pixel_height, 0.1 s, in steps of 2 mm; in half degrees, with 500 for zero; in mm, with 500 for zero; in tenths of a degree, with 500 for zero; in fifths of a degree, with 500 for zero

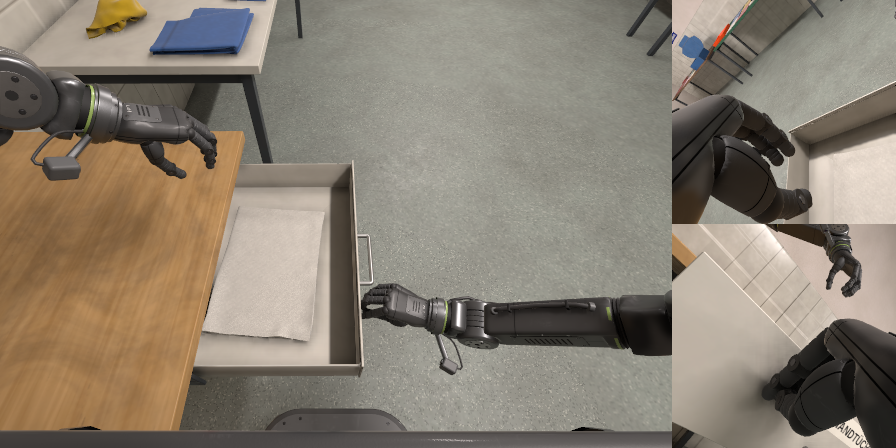R 56 609 216, -74 64 19, -62 -77 15, 0, tips 11 42 98, 19 39 104, 3 42 105, -10 42 102, -23 44 92. L -209 343 341, 9 99 13, -89 14 -43, 30, tips 12 -18 105, 17 -60 105, 3 -61 106, -10 -61 102, -23 -62 92. Base. Head 0 55. Camera 1334, 0 82 57, 100 0 0

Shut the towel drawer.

R354312362500500500500t496494502i502506501m500500500r500500500l499501500 L193166495500500500499t500500500i500501500m500500500r500500500l500500500 E500500
